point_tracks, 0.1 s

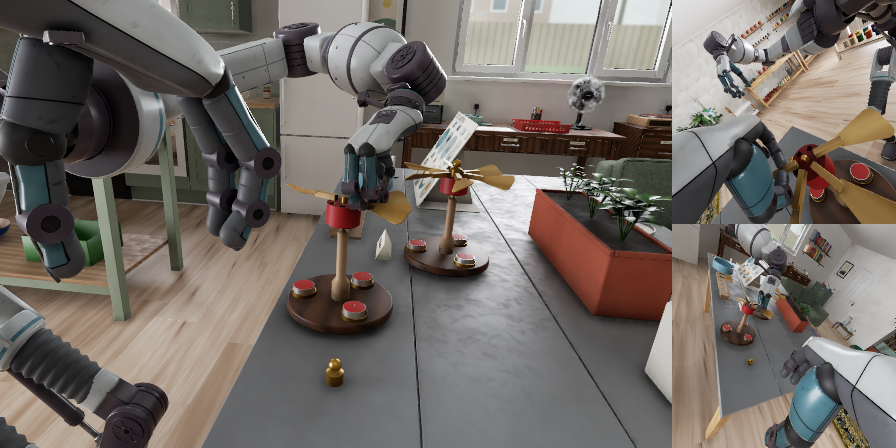R -118 4 281, -3 94 34, 79 -19 59, 80, tips 21 8 153, 34 108 155, 9 108 155. L 52 -22 690, -3 98 19, 51 -14 85, 0, tips 24 -45 132, 28 -70 135, 9 -55 79. Base. Camera 406, 3 -94 -34
0: (128.6, 27.0, 0.240)
1: (63.6, 246.5, 0.252)
2: (225.2, 216.0, 0.310)
3: (0.021, 0.008, 0.153)
4: (0.034, 0.108, 0.155)
5: (0.009, 0.108, 0.155)
10: (370.9, 132.5, 0.668)
11: (370.2, 208.7, 0.699)
12: (364.6, 210.2, 0.682)
13: (0.024, -0.045, 0.132)
14: (0.028, -0.070, 0.135)
15: (0.009, -0.055, 0.079)
base: (0.000, 0.000, 0.000)

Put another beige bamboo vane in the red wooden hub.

0: (128.9, 27.1, 0.240)
1: (63.5, 246.7, 0.252)
2: (225.6, 216.1, 0.310)
3: (0.021, 0.007, 0.153)
4: (0.034, 0.109, 0.155)
10: (371.3, 131.6, 0.670)
11: (370.9, 207.6, 0.701)
12: (366.0, 209.2, 0.684)
13: (0.024, -0.047, 0.131)
14: (0.028, -0.067, 0.134)
